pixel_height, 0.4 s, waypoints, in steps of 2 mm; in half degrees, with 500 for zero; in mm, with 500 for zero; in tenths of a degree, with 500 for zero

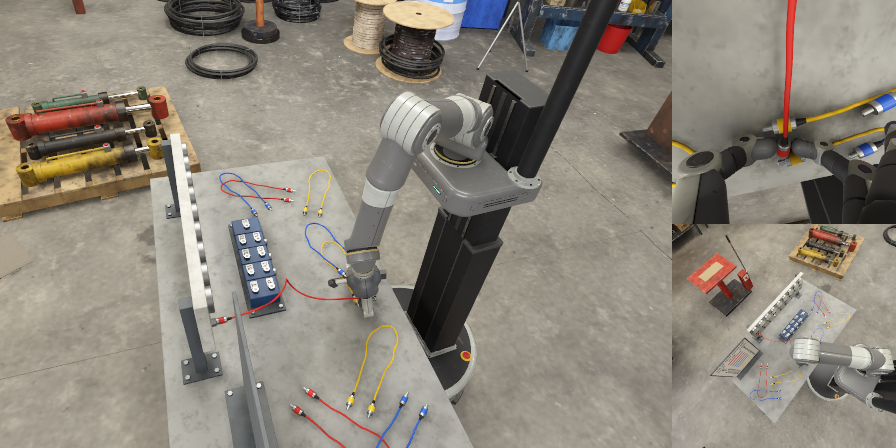R 178 1144 863, 15 98 16, -14 -14 98, 17, tips 0 -21 157, 30 125 157, 0 19 160, -30 124 157. Base. Camera 1989, 5 69 72, 100 -8 0

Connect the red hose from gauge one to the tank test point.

R364299422500500500492t500503501i500500500m500495500r500500500 B500500500
